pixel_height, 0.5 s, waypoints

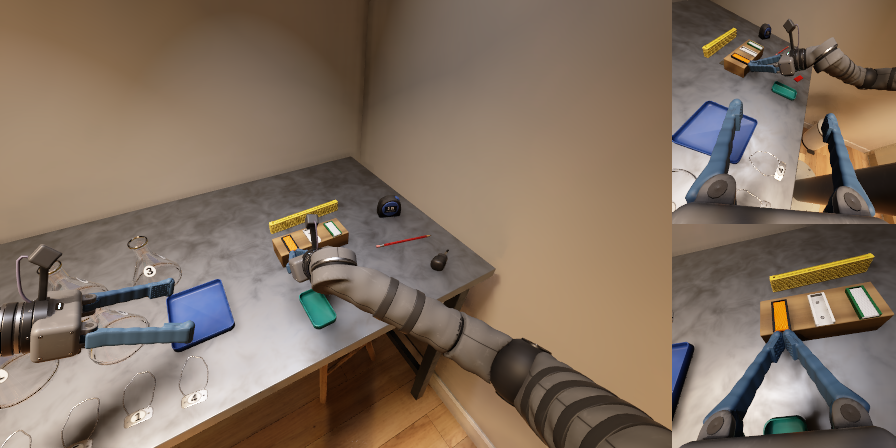R -100 546 544, -39 57 72, 88 0 47, 0. L -262 413 293, 76 44 48, 61 -21 -77, 124. Camera 588, 0 63 78, 100 0 0

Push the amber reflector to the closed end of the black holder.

R300257058500500500540 L174307175
